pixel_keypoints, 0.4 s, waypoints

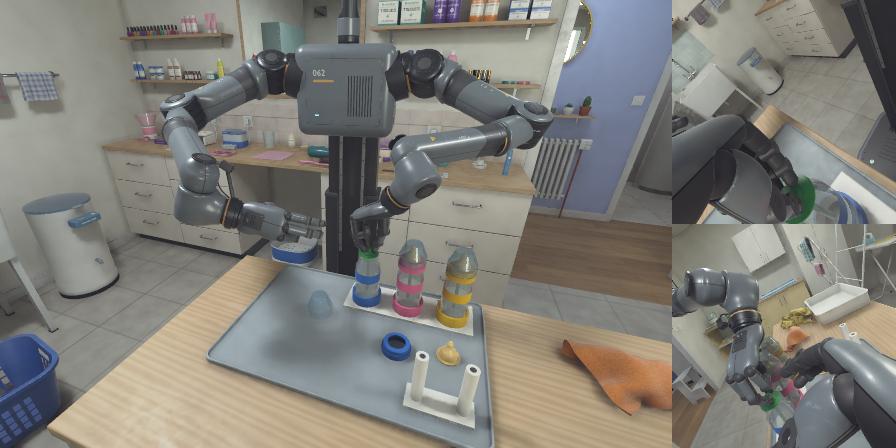R -76 -6 712, 60 10 79, 74 29 -60, 91, tips 16 -7 124, 28 100 125, 6 100 125, -13 40 66. L 80 51 767, -3 91 42, 80 27 -53, 7, tips 17 -32 124, 24 -56 124, 6 -56 125, -14 -42 57. Camera 550, 0 -90 -44

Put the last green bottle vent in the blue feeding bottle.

R423485499450485497482505502t500500500i500500500r500500500 L539442475541518473528512480t500506499i501493500m500492500r500500501
